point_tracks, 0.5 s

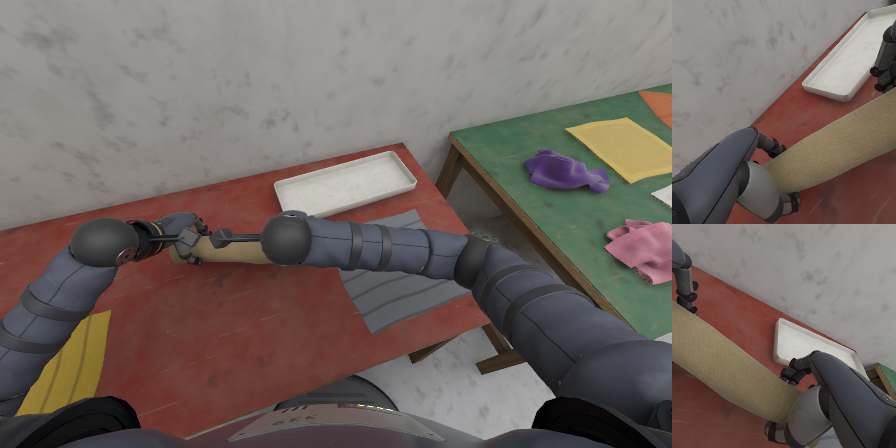R -102 51 599, -7 58 81, -4 -81 58, 45, tips 14 11 124, 24 72 125, 6 71 125, -10 43 56, -22 42 51. L -297 55 598, 7 58 81, 3 81 -58, 49, tips 14 -18 124, 22 -85 129, 7 -77 126, -10 -43 56, -22 -42 51. Base. Head 0 54. Camera 1407, 0 -58 -81
0: (284.7, 212.8, 0.502)
1: (288.1, 259.1, 0.580)
2: (289.8, 233.7, 0.618)
3: (0.014, 0.011, 0.124)
4: (0.024, 0.072, 0.125)
5: (0.006, 0.071, 0.125)
6: (-0.010, 0.043, 0.056)
7: (-0.022, 0.042, 0.051)
10: (170.1, 214.8, 0.501)
11: (196.6, 261.5, 0.578)
12: (204.5, 234.7, 0.618)
13: (0.014, -0.018, 0.124)
14: (0.022, -0.085, 0.129)
15: (0.007, -0.077, 0.126)
16: (-0.010, -0.043, 0.056)
17: (-0.022, -0.042, 0.051)
base: (0.000, 0.000, 0.000)
head: (0.001, 0.948)

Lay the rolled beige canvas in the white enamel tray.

0: (284.6, 212.6, 0.501)
1: (288.2, 256.1, 0.584)
2: (289.6, 236.4, 0.613)
3: (0.016, 0.037, 0.120)
4: (0.023, 0.059, 0.122)
5: (0.005, 0.057, 0.121)
6: (-0.011, 0.043, 0.056)
10: (170.0, 214.5, 0.500)
11: (197.5, 258.3, 0.582)
12: (203.6, 237.3, 0.613)
13: (0.017, -0.038, 0.120)
14: (0.023, -0.090, 0.128)
15: (0.005, -0.059, 0.121)
16: (-0.010, -0.043, 0.055)
17: (-0.021, -0.041, 0.052)
base: (0.006, 0.000, -0.041)
head: (-0.001, 0.948)
